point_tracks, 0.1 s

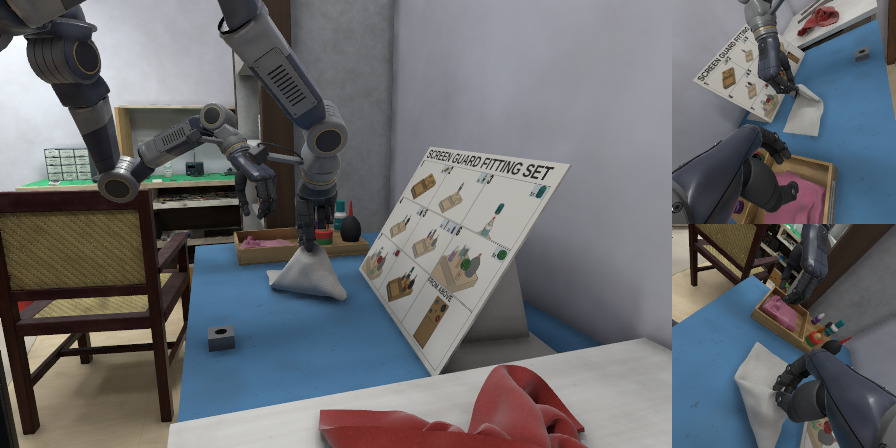R -52 40 800, 1 99 16, -18 -15 97, 0, tips 15 44 122, 24 52 125, 5 53 123, -10 43 56, -22 42 51. L -187 -28 979, 0 97 23, -85 -12 51, 32, tips 15 -23 124, 24 -70 125, 6 -71 125, -10 -40 66, -22 -40 59. Base. Camera 310, 0 -97 -23
0: (305.8, 180.0, 0.781)
1: (308.0, 245.3, 0.790)
2: (306.7, 243.1, 0.810)
3: (0.015, 0.044, 0.122)
4: (0.024, 0.052, 0.125)
5: (0.005, 0.053, 0.123)
6: (-0.010, 0.043, 0.056)
7: (-0.022, 0.042, 0.051)
10: (251.3, 158.0, 0.952)
11: (245.2, 209.6, 0.993)
12: (262.4, 211.9, 0.966)
13: (0.015, -0.023, 0.124)
14: (0.024, -0.070, 0.125)
15: (0.006, -0.071, 0.125)
16: (-0.010, -0.040, 0.066)
17: (-0.022, -0.040, 0.059)
base: (0.000, 0.000, 0.000)

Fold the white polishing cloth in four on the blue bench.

0: (302.6, 181.2, 0.802)
1: (308.0, 244.6, 0.810)
2: (304.2, 243.0, 0.828)
3: (0.018, 0.062, 0.114)
4: (0.022, 0.044, 0.121)
5: (0.005, 0.045, 0.119)
7: (-0.021, 0.041, 0.051)
10: (251.3, 158.2, 0.952)
11: (245.2, 209.7, 0.993)
12: (262.3, 212.0, 0.966)
